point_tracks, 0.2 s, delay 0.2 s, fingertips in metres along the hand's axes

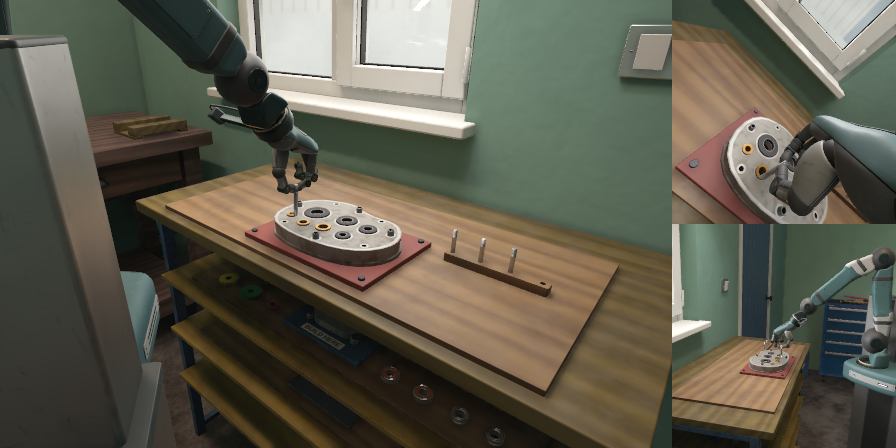R -68 -54 777, 0 91 41, 66 -31 68, 0, tips 17 35 106, 19 54 108, 6 43 65. Base. Camera 385, 1 -91 -41
0: (294.6, 125.9, 0.728)
1: (293.0, 194.3, 0.771)
2: (301.0, 191.4, 0.784)
3 thumb: (0.017, 0.035, 0.106)
4 index: (0.019, 0.054, 0.108)
5 middle: (0.006, 0.043, 0.065)
base: (0.000, 0.000, 0.000)

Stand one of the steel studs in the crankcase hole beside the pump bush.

0: (282.1, 128.6, 0.743)
1: (280.8, 195.5, 0.786)
2: (288.6, 192.5, 0.800)
3 thumb: (0.018, 0.038, 0.104)
4 index: (0.019, 0.051, 0.106)
5 middle: (0.006, 0.044, 0.065)
